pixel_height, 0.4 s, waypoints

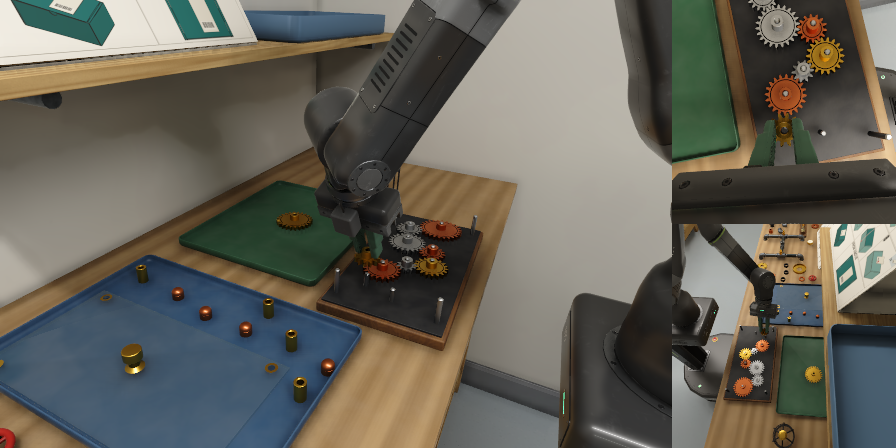R 61 332 581, 23 91 36, 84 0 -54, 18. Camera 428, 2 45 89, 100 -4 0

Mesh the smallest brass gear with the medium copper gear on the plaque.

R367254079500500500482
